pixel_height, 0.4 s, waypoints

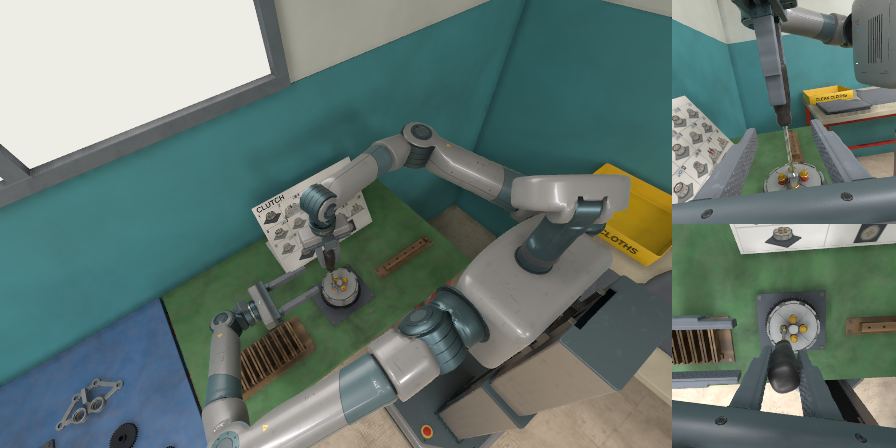R -80 796 468, 0 100 0, 92 0 39, 33. L -147 834 424, 84 3 54, 54 0 -84, 70. Base. Camera 1065, -6 80 60, 100 8 0

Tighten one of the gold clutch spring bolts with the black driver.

R328259269500569500467 L307279231 B500500500
